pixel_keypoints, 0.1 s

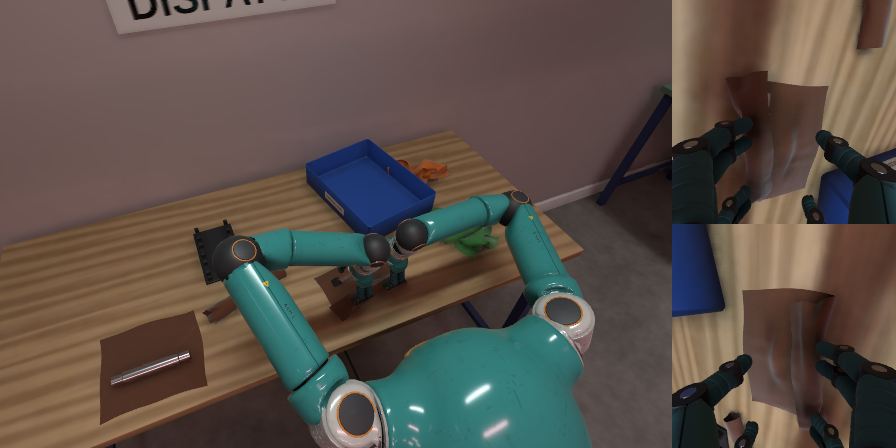R 126 125 1140, -19 43 88, 49 82 -29, 70, tips 0 -44 145, 12 43 147, -12 43 147. L 37 158 1103, -20 43 88, -49 -82 29, 70, tips 0 44 146, 12 -42 147, -12 -43 147. Base. Camera 977, 1 -69 -72

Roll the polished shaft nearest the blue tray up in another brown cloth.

R557539504538549500550580505t500513500i500488500m500488500 L522561503506569499518601504t500488500i500512500m500512500 B500500500
